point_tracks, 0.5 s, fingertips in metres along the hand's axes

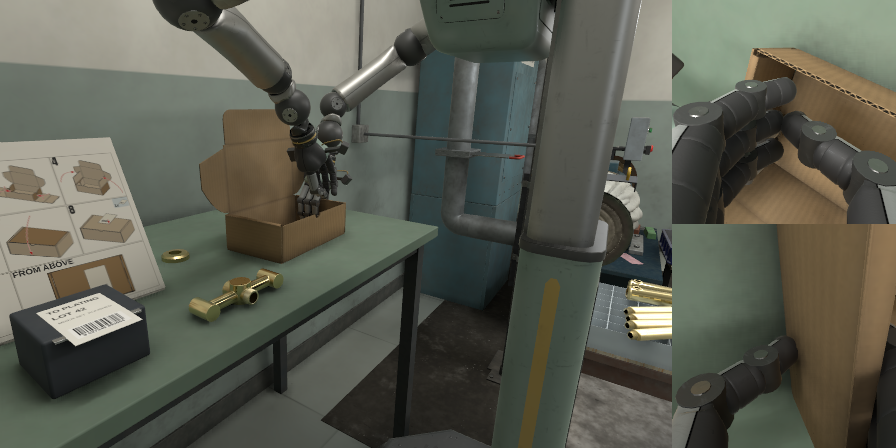R -57 -18 1171, -16 99 4, -50 -4 -86, 4, tips 0 1 142, 23 22 147, 0 23 146, -23 23 147. L -29 -82 1050, 28 73 63, -25 69 -68, 0, tips 0 7 144, 23 -2 146, 0 -8 147, -23 -6 146. Base. Camera 336, 2 -96 -28
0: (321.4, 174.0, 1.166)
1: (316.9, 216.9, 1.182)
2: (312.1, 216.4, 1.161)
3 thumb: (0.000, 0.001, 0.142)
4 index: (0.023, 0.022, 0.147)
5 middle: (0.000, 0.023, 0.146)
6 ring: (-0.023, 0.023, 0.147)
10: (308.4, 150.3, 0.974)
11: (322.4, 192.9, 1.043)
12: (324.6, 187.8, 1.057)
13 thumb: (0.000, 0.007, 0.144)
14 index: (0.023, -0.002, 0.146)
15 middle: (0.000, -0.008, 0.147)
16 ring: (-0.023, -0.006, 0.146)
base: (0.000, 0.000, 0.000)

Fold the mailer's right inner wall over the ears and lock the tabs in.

0: (320.0, 174.6, 1.161)
1: (316.3, 217.4, 1.180)
2: (312.3, 217.4, 1.163)
3 thumb: (0.000, 0.005, 0.140)
4 index: (0.023, 0.016, 0.145)
5 middle: (0.000, 0.016, 0.145)
6 ring: (-0.023, 0.016, 0.145)
10: (297.9, 152.2, 0.946)
11: (315.6, 192.3, 1.023)
12: (316.2, 186.6, 1.037)
13 thumb: (0.000, 0.005, 0.143)
14 index: (0.023, -0.003, 0.146)
15 middle: (0.000, -0.005, 0.147)
